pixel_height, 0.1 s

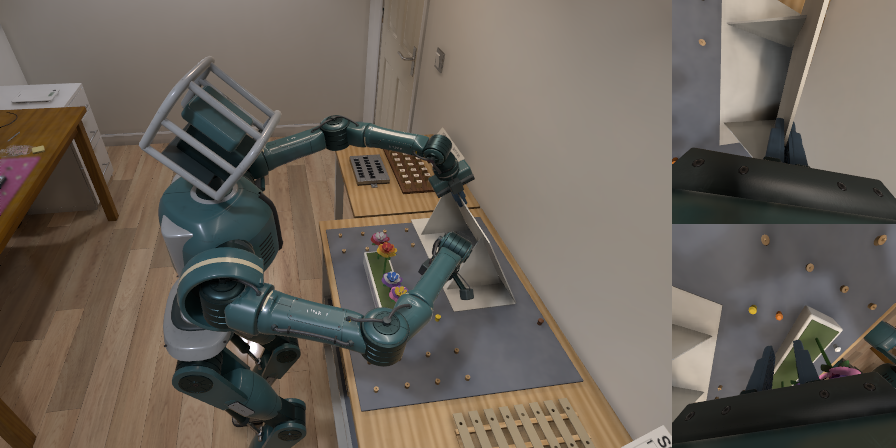R 248 875 750, -16 98 15, -68 0 -74, 27. L 378 758 1012, 49 87 8, 85 -50 14, 3. Base. Camera 1000, 1 64 77, 100 -2 0

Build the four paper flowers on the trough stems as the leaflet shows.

R423306080499490500500 L461200243500500500497 B500500500
